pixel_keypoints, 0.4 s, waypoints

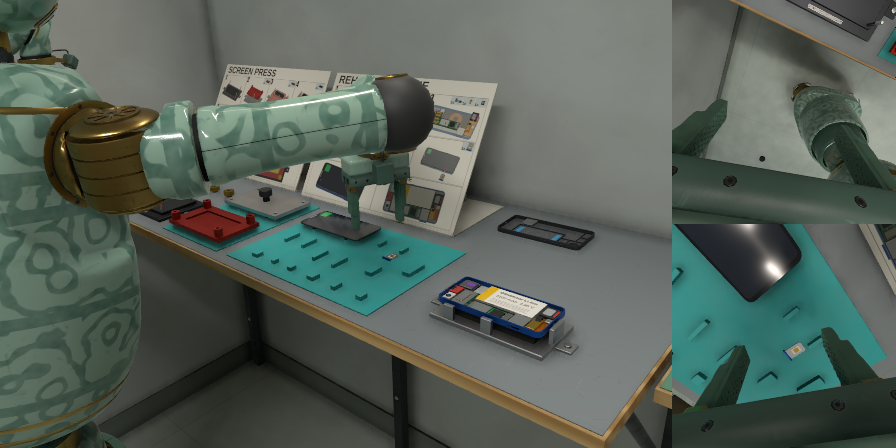R 75 -10 1060, 7 92 38, 94 -19 28, 74. L -580 -188 1218, 7 92 38, 82 17 -55, 110. Base. Camera 463, -7 -92 -38

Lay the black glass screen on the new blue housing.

R498386596483486575521461610 L206275500239367500204359500
